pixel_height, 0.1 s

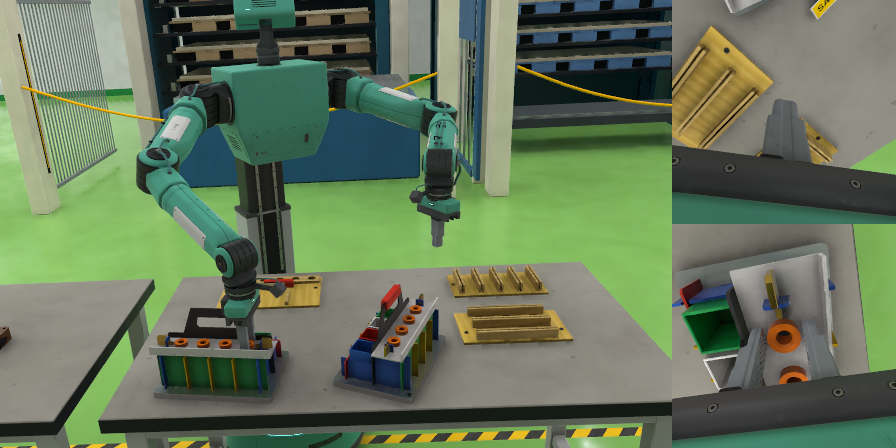R -234 699 1166, 1 100 0, -14 1 -99, 34. L 233 584 1431, -2 100 -1, -55 -1 83, 0. Base. Camera 815, -2 34 94, 100 5 0

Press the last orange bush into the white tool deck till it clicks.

R246342115500500500501 L436241231 B500500500
